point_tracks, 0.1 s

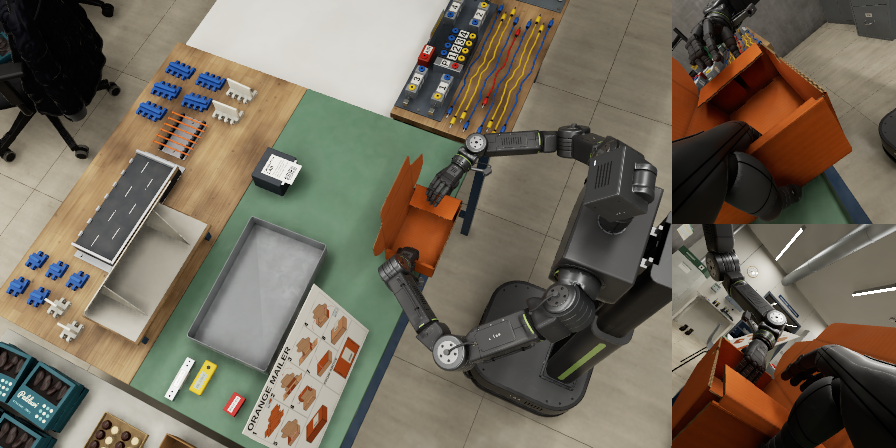R 325 -74 1953, -38 79 47, -53 23 -82, 81, tips 13 -12 103, 18 80 106, 4 83 105, -10 82 102, -23 83 88. L 237 133 1948, 14 46 87, -39 84 -38, 5, tips 13 -30 103, 17 -47 104, 4 -49 103, -11 -49 102, -24 -49 92. Base. Camera 1853, -8 -42 -91
0: (457.5, 167.1, 1.896)
1: (445.3, 196.0, 1.994)
2: (432.7, 202.5, 1.912)
3: (0.013, -0.012, 0.103)
4: (0.018, 0.080, 0.106)
5: (0.004, 0.083, 0.105)
6: (-0.010, 0.082, 0.102)
7: (-0.023, 0.083, 0.088)
10: (409.7, 249.4, 1.843)
11: (409.7, 269.3, 1.944)
12: (412.4, 262.4, 1.953)
13: (0.013, -0.030, 0.103)
14: (0.017, -0.047, 0.104)
15: (0.004, -0.049, 0.103)
16: (-0.011, -0.049, 0.102)
17: (-0.024, -0.049, 0.092)
base: (0.000, 0.000, 0.000)

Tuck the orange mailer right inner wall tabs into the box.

0: (454.9, 169.5, 1.890)
1: (445.2, 195.8, 1.995)
2: (431.6, 205.1, 1.923)
3: (0.013, -0.010, 0.104)
4: (0.018, 0.077, 0.106)
5: (0.004, 0.078, 0.105)
6: (-0.010, 0.079, 0.102)
7: (-0.023, 0.080, 0.090)
10: (409.1, 250.4, 1.849)
11: (410.1, 269.8, 1.950)
12: (412.3, 264.2, 1.957)
13: (0.015, -0.049, 0.094)
14: (0.017, -0.039, 0.101)
15: (0.004, -0.048, 0.103)
16: (-0.010, -0.047, 0.101)
17: (-0.024, -0.048, 0.091)
